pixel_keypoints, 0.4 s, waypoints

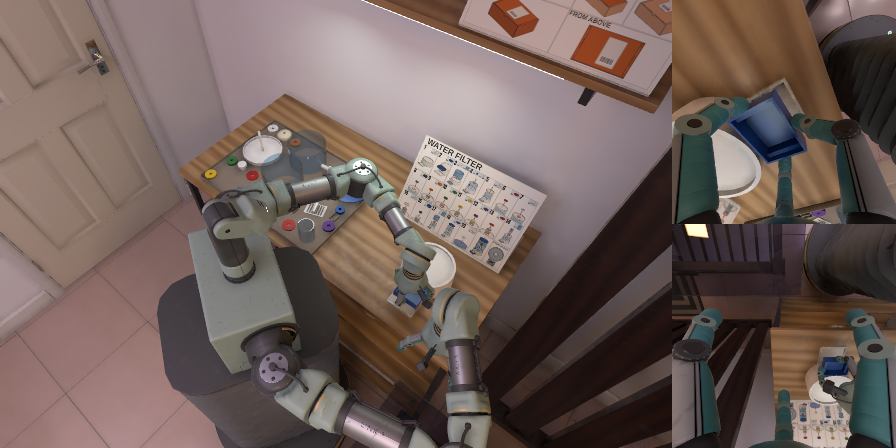R 239 309 1044, 1 59 81, -35 -75 56, 142, tips 0 -82 147, 71 41 147, -71 41 147. L 215 217 1315, 1 58 81, -62 64 -45, 66, tips 0 18 145, 47 -25 146, -46 -25 146. Base. Camera 1268, -2 -59 -81

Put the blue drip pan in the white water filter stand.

R607661500 L573582511563622513575597508t500500501i482503498m519502498 B500500500
